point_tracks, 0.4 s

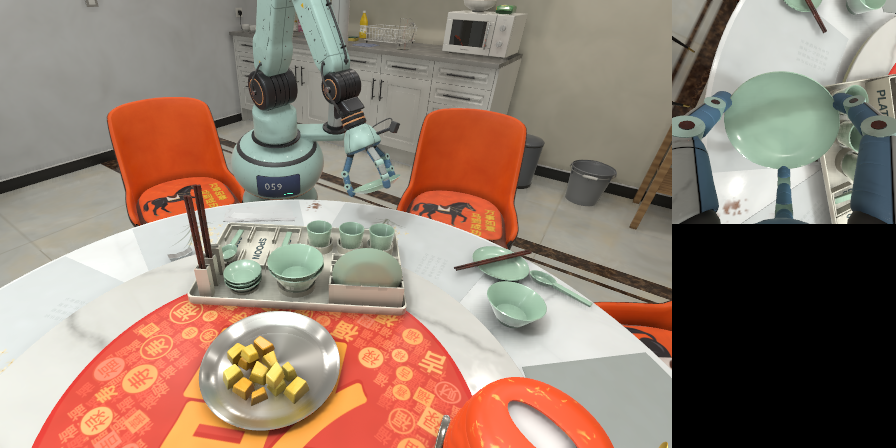R 103 -105 962, 36 92 18, -66 39 -64, 121, tips 0 -71 147, 58 33 147, -59 34 147. Base. Camera 569, 2 -84 -54
0: (358.9, 137.0, 0.939)
1: (390.6, 173.6, 1.007)
2: (358.1, 191.0, 0.916)
3: (0.000, -0.071, 0.147)
4: (0.058, 0.033, 0.147)
5: (-0.059, 0.034, 0.147)
base: (0.000, 0.000, 0.000)

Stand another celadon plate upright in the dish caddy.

0: (356.1, 135.4, 0.924)
1: (389.9, 174.0, 0.972)
2: (358.0, 187.7, 0.892)
3: (0.000, -0.056, 0.149)
4: (0.039, 0.022, 0.148)
5: (-0.041, 0.024, 0.149)
